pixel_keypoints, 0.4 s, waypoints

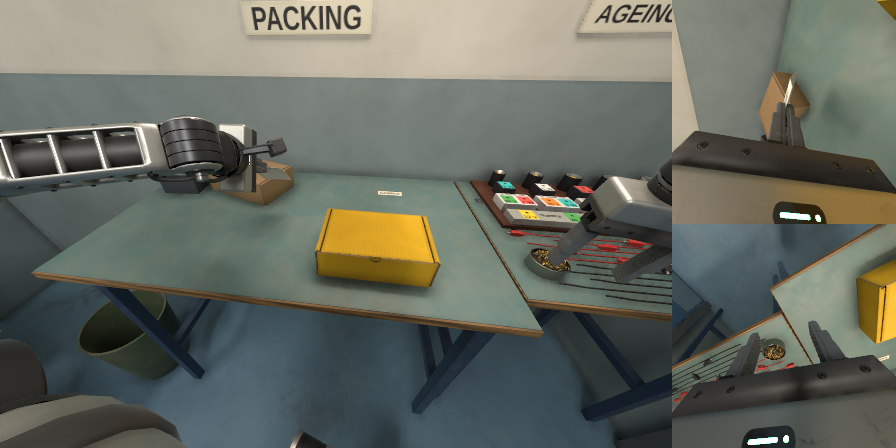R 356 56 314, 2 67 74, -93 -26 26, 66. L -166 -126 495, 8 -13 99, -6 99 14, 0. Base. Head 22 38. Camera 390, 0 -79 -62

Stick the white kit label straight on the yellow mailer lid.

R848462499 L469424365482440399483425399 B500500500
